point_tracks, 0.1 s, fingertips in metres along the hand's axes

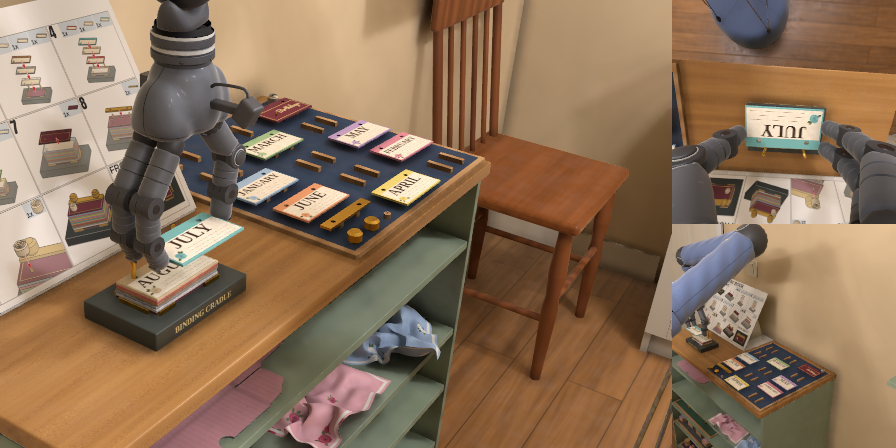R -156 1 930, -7 88 46, -52 36 -77, 95, tips 0 -61 177, 15 57 178, -15 58 178. Camera 1346, 7 -88 -46
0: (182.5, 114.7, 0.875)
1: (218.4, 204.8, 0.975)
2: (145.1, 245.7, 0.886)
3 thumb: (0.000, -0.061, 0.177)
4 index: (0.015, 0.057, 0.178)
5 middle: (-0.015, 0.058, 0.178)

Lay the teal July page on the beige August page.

0: (181.3, 115.4, 0.873)
1: (212.4, 208.3, 0.967)
2: (148.1, 243.7, 0.889)
3 thumb: (0.000, -0.053, 0.177)
4 index: (0.015, 0.050, 0.178)
5 middle: (-0.015, 0.050, 0.178)
